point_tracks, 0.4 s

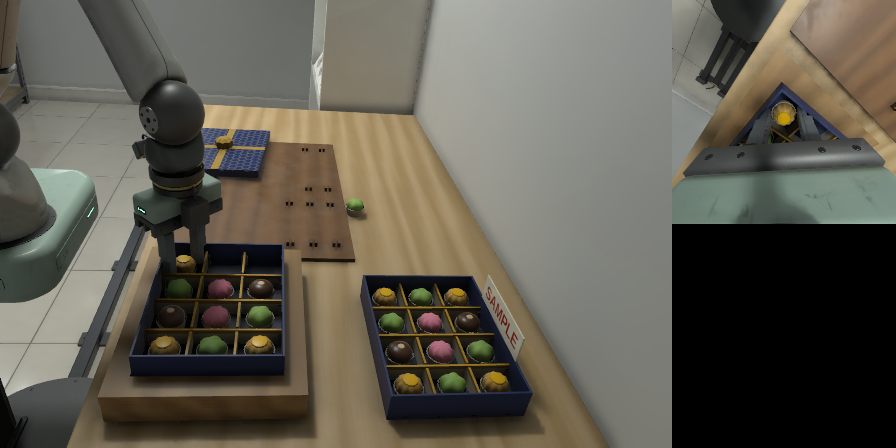R -220 53 769, -9 85 52, 64 -36 68, 37. Base. Camera 528, 8 -85 -52
0: (177.2, 186.1, 0.707)
1: (166.1, 267.6, 0.750)
2: (198.8, 251.7, 0.789)
base: (0.000, 0.000, 0.000)

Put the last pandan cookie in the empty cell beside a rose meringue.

0: (184.5, 161.6, 0.691)
1: (172.7, 246.2, 0.734)
2: (205.8, 231.1, 0.773)
